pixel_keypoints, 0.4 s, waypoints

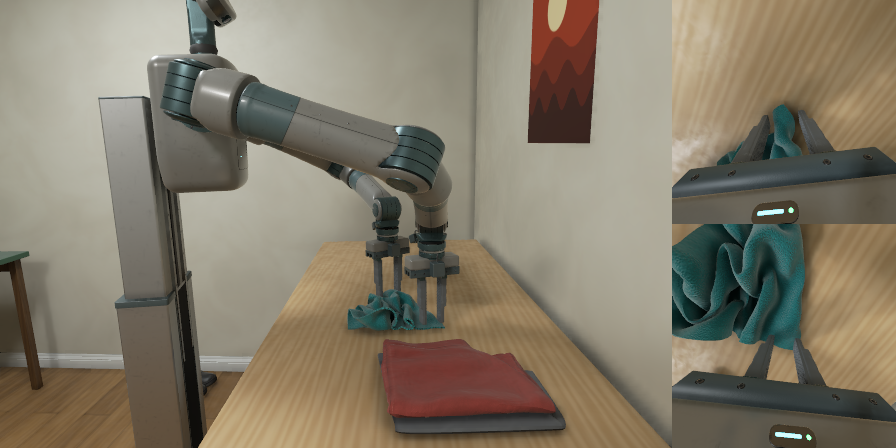R 247 242 1105, 4 98 18, 98 -7 17, 36. L 161 209 1316, 4 98 18, 90 -12 43, 54. Base. Camera 1276, -4 -98 -18

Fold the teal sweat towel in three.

R594577502 L550547501 B500500500
